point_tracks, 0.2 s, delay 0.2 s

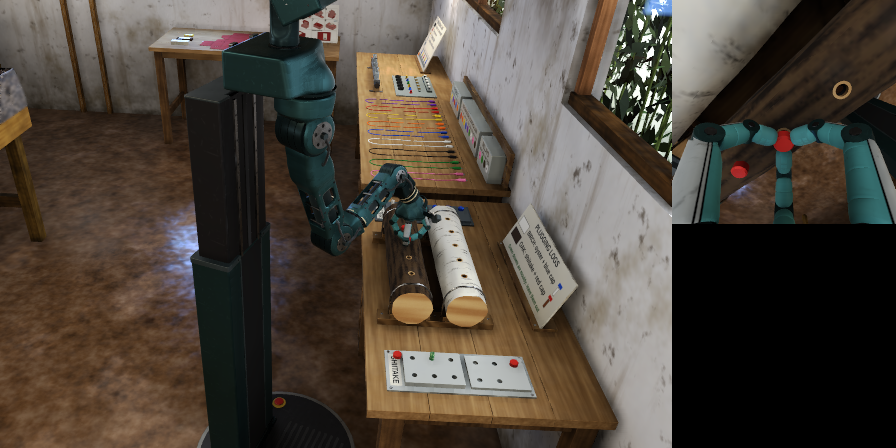R 217 53 1731, -5 86 51, -96 11 -27, 17, tips 0 -17 135, 15 8 135, -14 8 136. Base. Camera 1063, 5 -86 -51
0: (410.4, 206.1, 1.669)
1: (411.3, 239.5, 1.736)
2: (400.2, 240.9, 1.726)
3: (0.000, -0.017, 0.135)
4: (0.015, 0.008, 0.135)
5: (-0.014, 0.008, 0.136)
base: (0.000, 0.000, 0.000)

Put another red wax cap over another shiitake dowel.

0: (410.0, 208.6, 1.674)
1: (408.8, 242.1, 1.738)
2: (402.1, 242.9, 1.733)
3: (0.000, -0.012, 0.132)
4: (0.005, 0.004, 0.129)
5: (-0.003, 0.004, 0.129)
